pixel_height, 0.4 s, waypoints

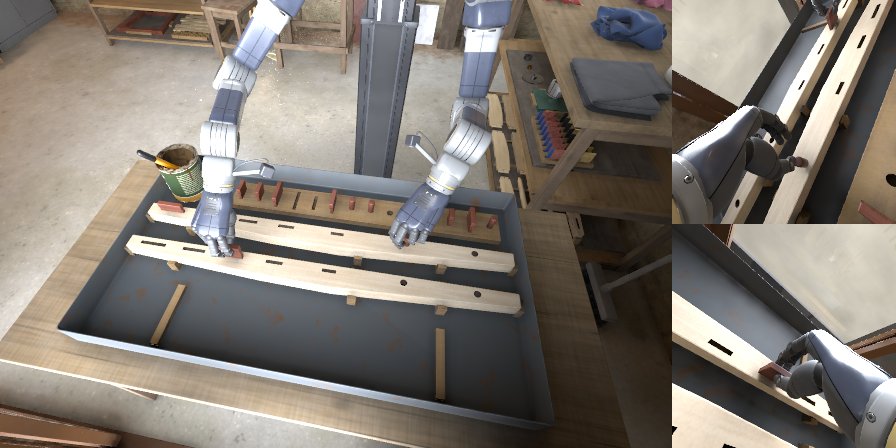R -248 646 417, -4 100 -4, -18 -4 -98, 7, tips 15 36 124, 24 58 125, 7 59 125, -10 43 56, -22 42 51. L 152 633 436, -2 100 -2, 71 3 70, 26, tips 15 -26 124, 24 -67 125, 6 -67 125, -10 -40 66, -21 -39 60. Base. Camera 744, -1 80 59, 100 1 0

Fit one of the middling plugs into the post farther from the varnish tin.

R230248083500500500493t505534483i497482492m498484492r500500500l500500500 L405234110500500500501t500500500i500500500m500500500r500500499l500500500
